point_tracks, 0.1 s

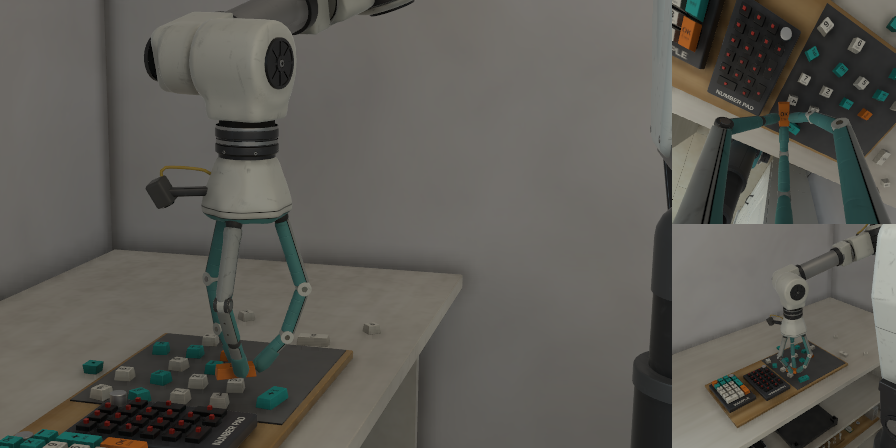R -87 134 1045, -2 98 21, 29 -19 94, 13, tips 0 -14 200, 12 7 199, -10 6 199. Base. Camera 399, 1 -98 -20
0: (246.1, 240.2, 1.020)
1: (239.7, 365.0, 1.029)
2: (252.4, 354.3, 1.061)
3: (0.000, -0.014, 0.200)
4: (0.012, 0.007, 0.199)
5: (-0.010, 0.006, 0.199)
base: (0.000, 0.000, 0.000)

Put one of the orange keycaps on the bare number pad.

0: (223.5, 253.2, 0.974)
1: (214.4, 380.4, 0.991)
2: (230.6, 375.2, 1.006)
3: (0.000, -0.008, 0.197)
4: (0.006, 0.001, 0.197)
5: (-0.005, 0.004, 0.198)
